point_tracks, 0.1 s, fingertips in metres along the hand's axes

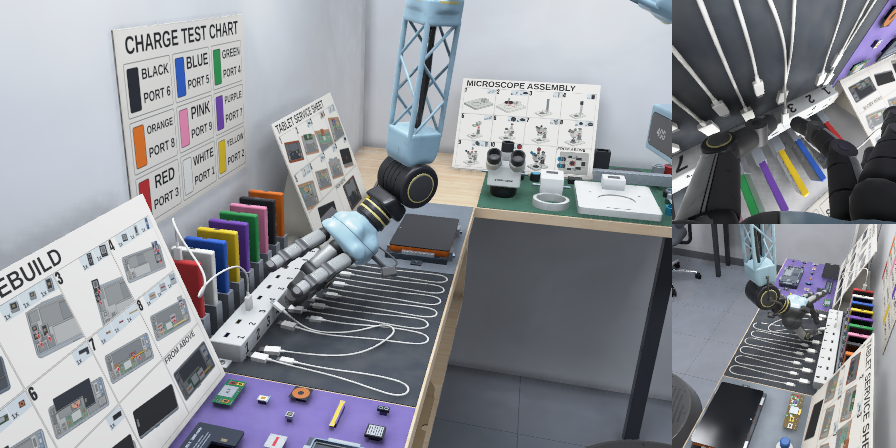R -66 121 1131, -69 72 -4, -18 -23 -96, 17, tips 0 -21 176, 30 124 157, 0 19 178, -30 124 158. Base. Camera 574, 1 -93 -36
0: (344.8, 242.8, 1.136)
1: (299.7, 293.5, 1.148)
2: (294.9, 290.9, 1.113)
3 thumb: (0.000, -0.021, 0.176)
4 index: (0.030, 0.124, 0.157)
5 middle: (0.000, 0.019, 0.178)
6 ring: (-0.030, 0.124, 0.158)
base: (0.000, 0.000, 0.000)

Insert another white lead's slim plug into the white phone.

0: (346.9, 245.9, 1.149)
1: (300.1, 295.4, 1.152)
2: (296.5, 291.4, 1.116)
3 thumb: (0.000, -0.021, 0.175)
6 ring: (-0.030, 0.125, 0.157)
